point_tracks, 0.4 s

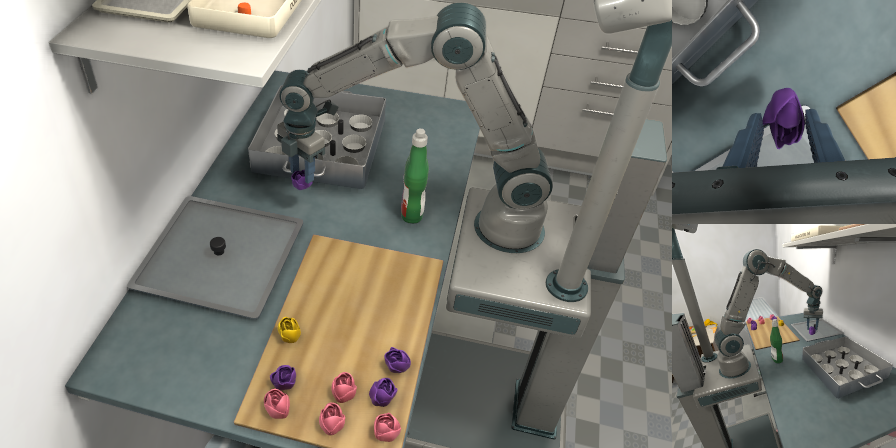R -79 -121 1565, -1 71 70, 70 51 -51, 40. Base. Camera 2118, 0 -71 -70
0: (299.5, 129.7, 1.480)
1: (292.6, 165.3, 1.580)
2: (309.9, 177.3, 1.549)
base: (0.000, 0.000, 0.000)

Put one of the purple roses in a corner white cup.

0: (296.6, 103.6, 1.552)
1: (290.2, 139.1, 1.652)
2: (306.5, 150.0, 1.622)
